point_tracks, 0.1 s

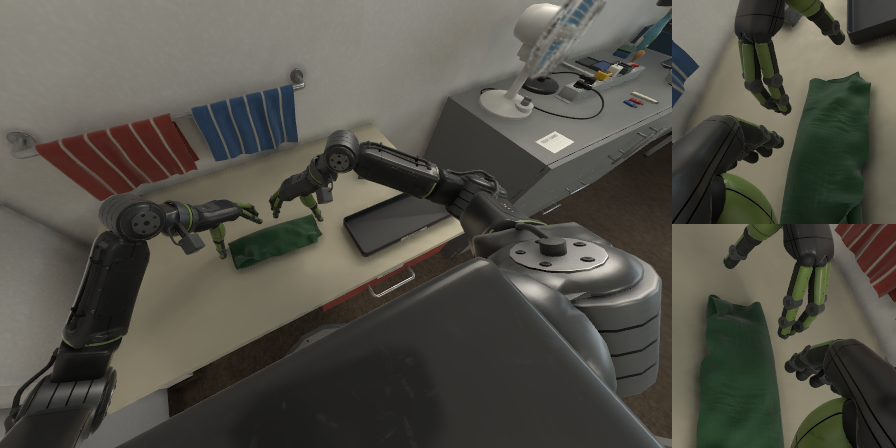R -101 -22 592, -3 62 79, -99 -11 5, 96, tips 15 -12 123, 21 105 124, 4 107 125, -13 107 122, -27 102 104. L -236 30 557, 8 56 82, -54 72 -44, 96, tips 15 13 123, 21 -106 124, 4 -106 125, -13 -107 122, -27 -102 103. Base. Head -26 57. Camera 1348, 0 -54 -84
0: (291.4, 179.6, 0.498)
1: (318.7, 217.0, 0.589)
2: (275.5, 212.2, 0.595)
3: (0.015, -0.012, 0.123)
4: (0.021, 0.105, 0.124)
5: (0.004, 0.107, 0.125)
6: (-0.013, 0.107, 0.122)
7: (-0.027, 0.102, 0.104)
10: (214.8, 204.7, 0.458)
11: (222.1, 253.3, 0.531)
12: (256.1, 218.7, 0.583)
13: (0.015, 0.013, 0.123)
14: (0.021, -0.106, 0.124)
15: (0.004, -0.106, 0.125)
16: (-0.013, -0.107, 0.122)
17: (-0.027, -0.102, 0.103)
base: (0.000, 0.000, 0.000)
head: (-0.450, 1.001)

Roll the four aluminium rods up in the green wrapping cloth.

0: (291.9, 178.9, 0.497)
1: (317.3, 219.9, 0.582)
2: (275.6, 210.3, 0.596)
4: (0.021, 0.106, 0.125)
7: (-0.028, 0.104, 0.102)
10: (213.5, 204.8, 0.458)
11: (225.0, 254.7, 0.529)
12: (254.6, 217.5, 0.583)
13: (0.015, 0.012, 0.123)
14: (0.021, -0.105, 0.124)
17: (-0.028, -0.104, 0.102)
